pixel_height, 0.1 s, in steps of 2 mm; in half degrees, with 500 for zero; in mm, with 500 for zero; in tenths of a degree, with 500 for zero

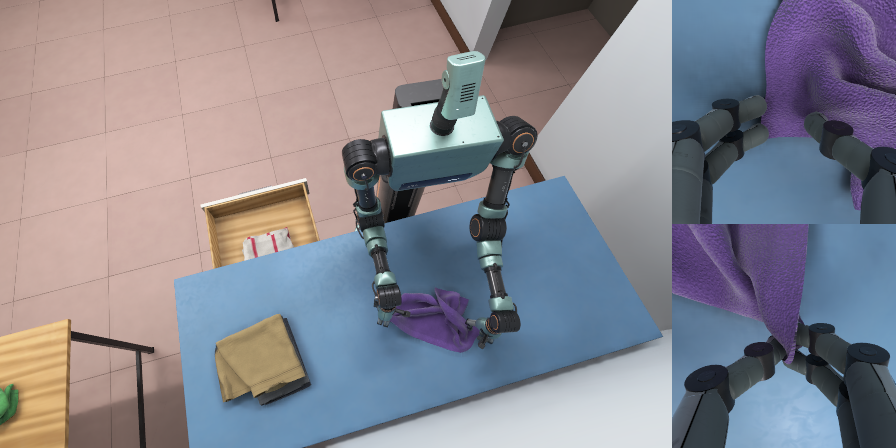R 134 1429 246, 2 99 -10, -30 -9 -95, 0, tips 0 -5 146, 12 7 146, -12 6 146. L 481 1471 193, -8 100 -1, -81 -6 58, 27, tips 0 24 145, 12 -21 146, -12 -19 146. Base. Camera 2301, -3 91 40, 100 4 0

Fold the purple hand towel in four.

R384316436t500528482i500479490m500479489 L476331419497502499509t500503500i500496500m500493501 B500500500
